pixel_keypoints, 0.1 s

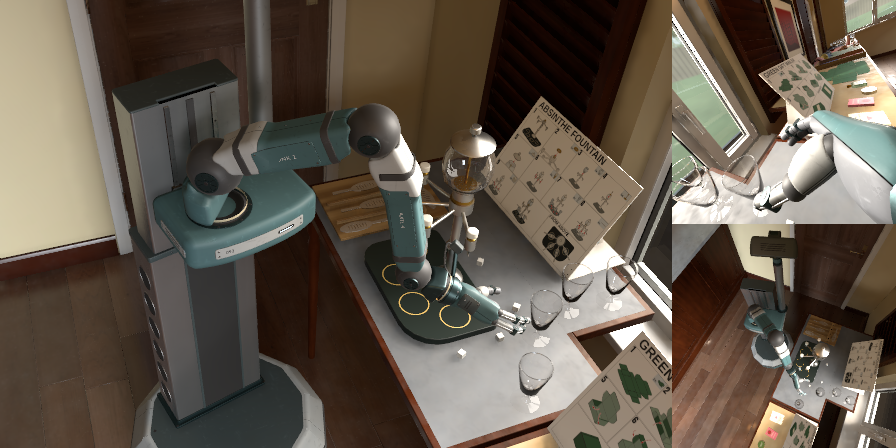R 376 180 1683, 75 9 66, 46 64 -61, 84, tips 15 -3 124, 24 96 125, 6 96 125. Base. Camera 1415, 4 -74 -67

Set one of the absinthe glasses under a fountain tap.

R639648528665610520696662516t500500500m500500500
